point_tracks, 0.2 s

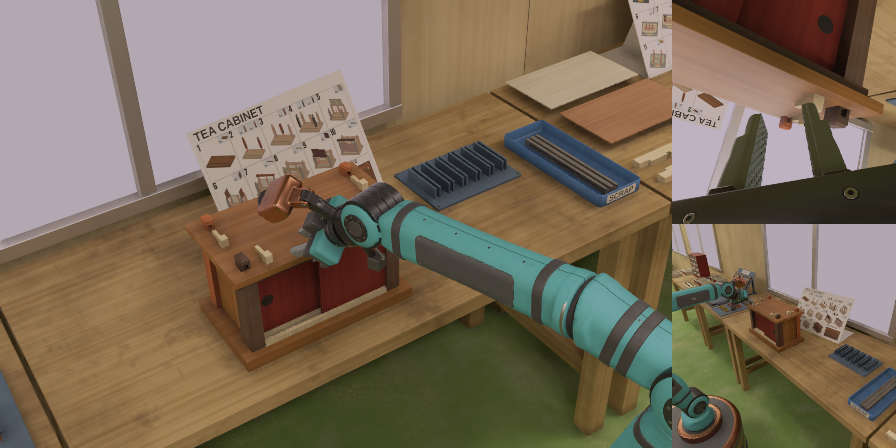R -59 31 1598, -53 20 82, -34 84 -42, 30. Base. Camera 2042, -5 -80 -59
0: (338.2, 227.5, 1.499)
1: (306.5, 228.8, 1.608)
2: (296.4, 253.0, 1.587)
base: (0.000, 0.000, 0.000)

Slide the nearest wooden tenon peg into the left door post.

0: (325.0, 216.2, 1.496)
1: (300.3, 228.8, 1.608)
2: (287.8, 250.1, 1.581)
